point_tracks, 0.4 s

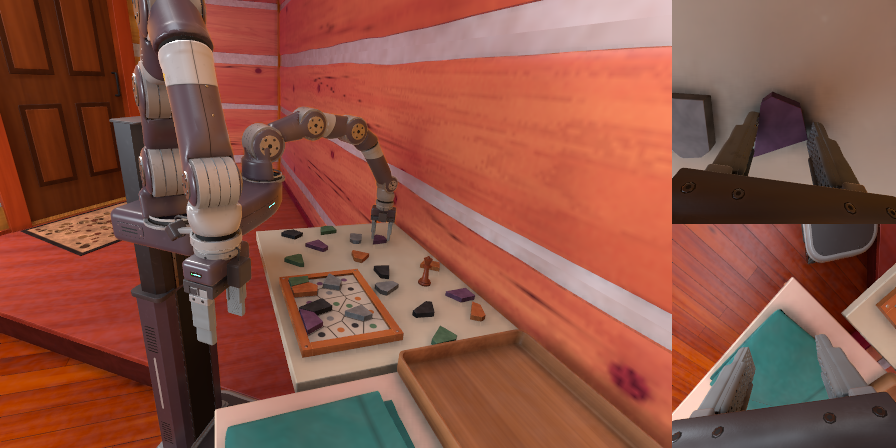R -178 151 565, -6 92 38, 33 -34 88, 65. L 182 49 1465, -6 92 38, 98 13 -15, 52. Base. Camera 614, 5 -92 -38
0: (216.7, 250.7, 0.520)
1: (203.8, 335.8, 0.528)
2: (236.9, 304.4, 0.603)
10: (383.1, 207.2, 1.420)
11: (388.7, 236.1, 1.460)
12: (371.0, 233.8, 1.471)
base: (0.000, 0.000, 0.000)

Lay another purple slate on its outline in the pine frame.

0: (216.6, 250.7, 0.519)
1: (203.9, 335.8, 0.528)
2: (237.0, 304.4, 0.603)
10: (383.4, 204.6, 1.417)
11: (388.0, 233.5, 1.457)
12: (372.3, 231.5, 1.467)
